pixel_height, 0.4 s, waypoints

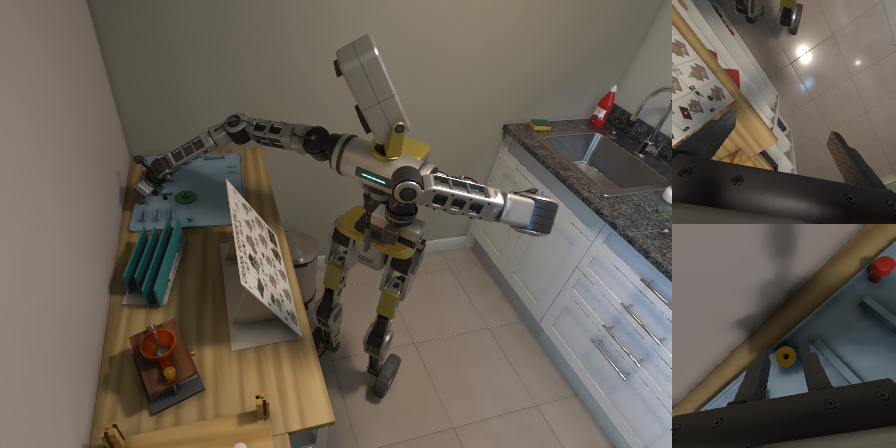R -637 1011 1246, -58 79 19, 31 0 95, 35. L 186 703 703, 0 100 0, 86 0 -51, 110. Base. Camera 1047, 5 66 75, 100 -8 0

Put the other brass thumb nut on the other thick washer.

R140198022 L389256343 B500500500
